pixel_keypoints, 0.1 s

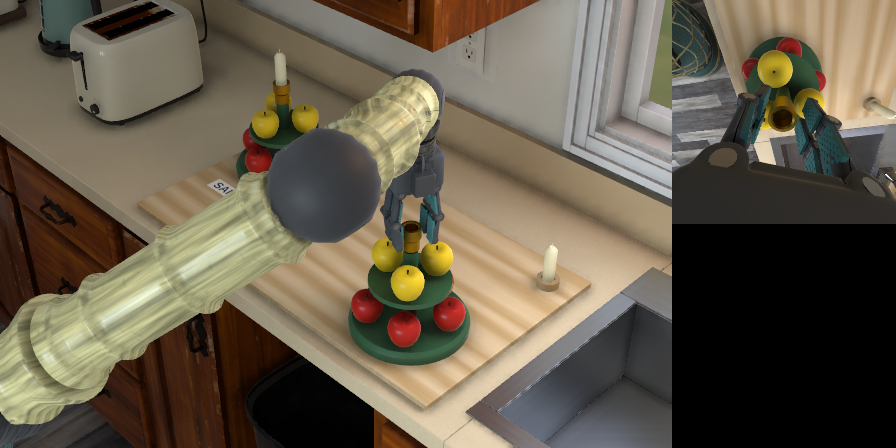R 117 9 1678, 2 81 59, 95 -20 24, 44. Camera 2112, -2 -81 -59

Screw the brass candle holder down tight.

R576410500560521494587494506
